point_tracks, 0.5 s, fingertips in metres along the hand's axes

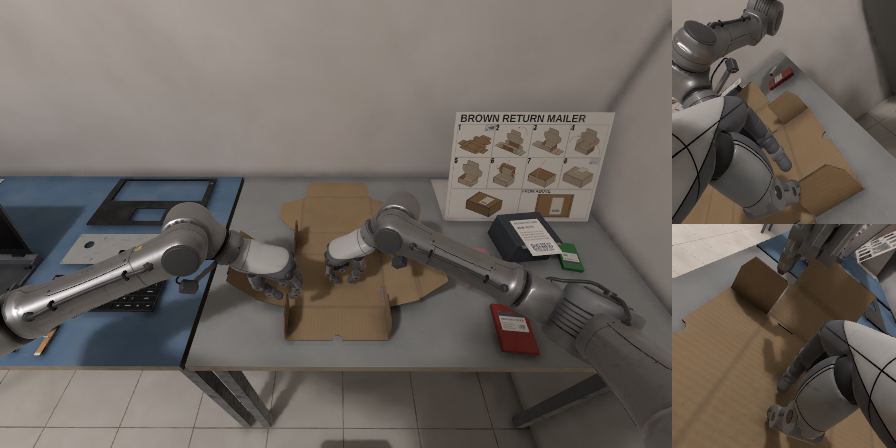R 19 133 741, 2 68 73, -100 1 1, 6, tips 16 35 133, 17 67 134, 7 47 80, -11 43 71. L -103 145 634, 18 67 72, -98 12 13, 4, tips 16 -35 133, 17 -63 133, 7 -47 79, -11 -44 70. Base. Head 0 47. Camera 658, 0 -68 -73
0: (343.1, 246.8, 0.654)
1: (348.2, 277.8, 0.741)
2: (337.5, 277.9, 0.742)
3 thumb: (0.016, 0.035, 0.133)
4 index: (0.017, 0.067, 0.134)
5 middle: (0.007, 0.047, 0.080)
6 ring: (-0.011, 0.043, 0.071)
10: (265.2, 259.1, 0.547)
11: (279.5, 293.7, 0.635)
12: (290.5, 292.7, 0.632)
13 thumb: (0.016, -0.035, 0.133)
14 index: (0.017, -0.063, 0.133)
15 middle: (0.007, -0.047, 0.079)
16 ring: (-0.011, -0.044, 0.070)
base: (0.000, 0.000, 0.000)
head: (-0.001, 0.819)

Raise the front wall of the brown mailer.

0: (343.3, 250.5, 0.662)
1: (349.9, 280.6, 0.749)
2: (336.1, 280.7, 0.750)
3 thumb: (0.015, 0.030, 0.134)
4 index: (0.016, 0.074, 0.136)
5 middle: (0.007, 0.047, 0.081)
6 ring: (-0.011, 0.043, 0.072)
10: (265.0, 260.1, 0.550)
11: (277.5, 294.5, 0.638)
12: (292.2, 293.1, 0.634)
13 thumb: (0.015, -0.030, 0.135)
14 index: (0.016, -0.070, 0.135)
15 middle: (0.006, -0.047, 0.080)
16 ring: (-0.011, -0.043, 0.071)
